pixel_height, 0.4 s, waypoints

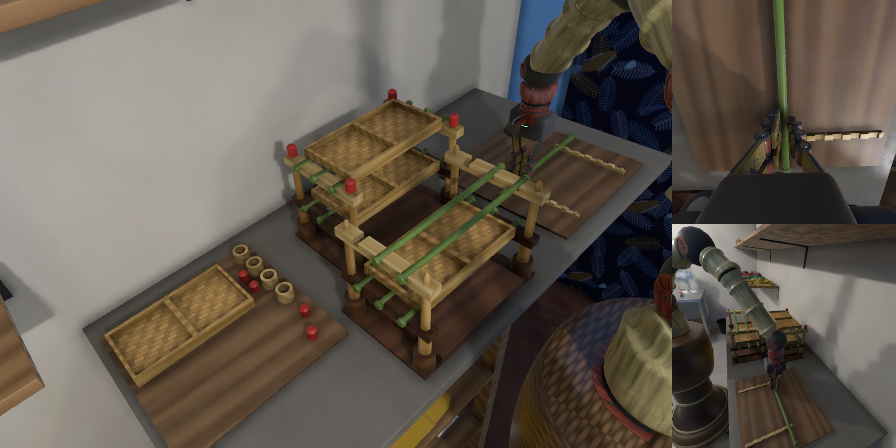R 388 778 1004, 0 100 0, 67 0 -74, 10. Base. Camera 811, -7 67 74, 100 10 0

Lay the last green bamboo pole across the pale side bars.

R521135169500499499490 B500500500
